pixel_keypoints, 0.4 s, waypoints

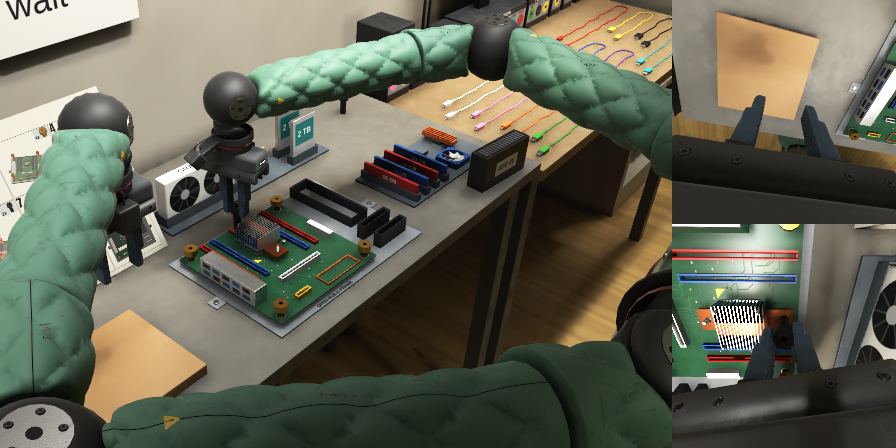R -176 -30 1344, -3 82 57, -89 -28 35, 21. L -295 56 1037, -3 82 57, 65 -42 64, 42. Camera 823, 3 -82 -57

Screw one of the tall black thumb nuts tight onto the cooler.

R398384501402478500400468502 L272449500
